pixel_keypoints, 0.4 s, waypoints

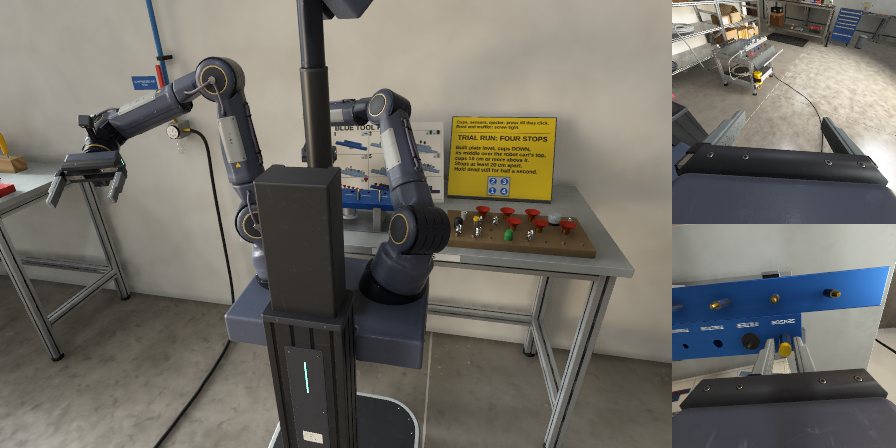R -52 -147 1397, 4 89 45, -97 -7 24, 27. L -524 -53 839, 12 77 -62, -99 9 -8, 110. Base. Camera 608, -4 -89 -46

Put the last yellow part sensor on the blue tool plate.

R481377495490429495477428495 L263403501 B500500500
